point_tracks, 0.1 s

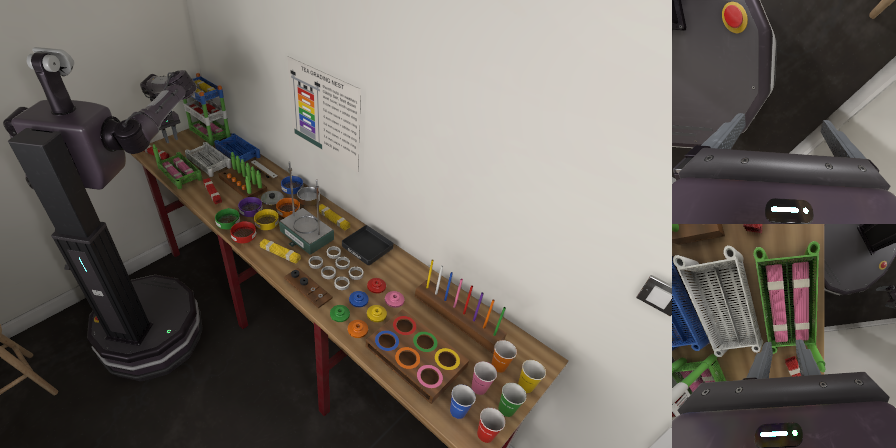R -788 -409 2203, 1 75 67, -76 43 -48, 34. L -1239 254 2306, 0 75 66, -98 -13 16, 110. Base. Camera 2101, 0 -75 -66
0: (164.0, 115.1, 2.124)
1: (175.7, 135.8, 2.216)
2: (165.2, 139.7, 2.191)
10: (78.9, 256.9, 2.227)
11: (76.3, 271.8, 2.316)
12: (99.4, 275.7, 2.295)
base: (0.000, 0.000, 0.000)

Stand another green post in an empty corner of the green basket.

0: (174.9, 115.9, 2.119)
1: (186.1, 136.6, 2.212)
2: (175.7, 140.5, 2.186)
10: (78.9, 257.0, 2.226)
11: (76.2, 271.8, 2.316)
12: (99.4, 275.8, 2.295)
